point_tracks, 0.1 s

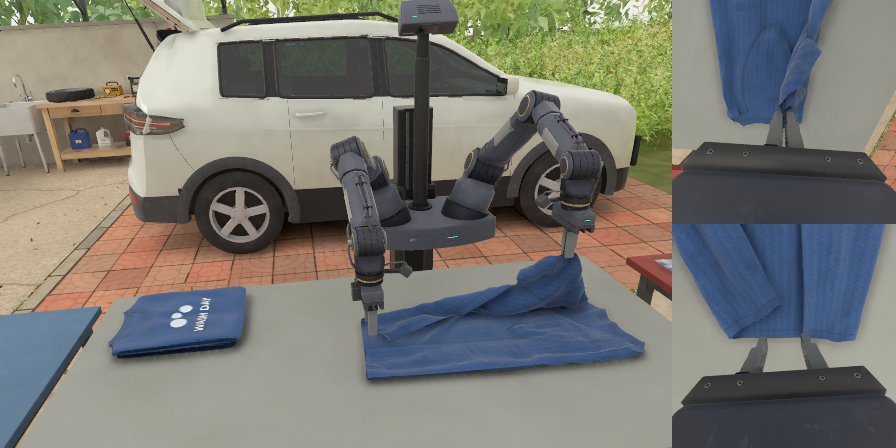R 86 247 1184, 5 92 38, 10 37 -92, 47. L 579 69 1195, 5 92 38, -10 -38 92, 4. Base. Camera 747, -5 -93 -38
0: (368.9, 280.0, 1.139)
1: (367.6, 315.1, 1.215)
2: (372.1, 330.5, 1.153)
10: (573.3, 205.7, 1.149)
11: (564.1, 248.7, 1.206)
12: (569.2, 252.8, 1.184)
base: (0.000, 0.000, 0.000)

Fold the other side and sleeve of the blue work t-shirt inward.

0: (368.8, 280.0, 1.139)
1: (367.6, 315.1, 1.215)
2: (372.1, 330.4, 1.153)
10: (578.2, 216.8, 1.131)
11: (569.3, 260.4, 1.186)
12: (574.0, 264.1, 1.166)
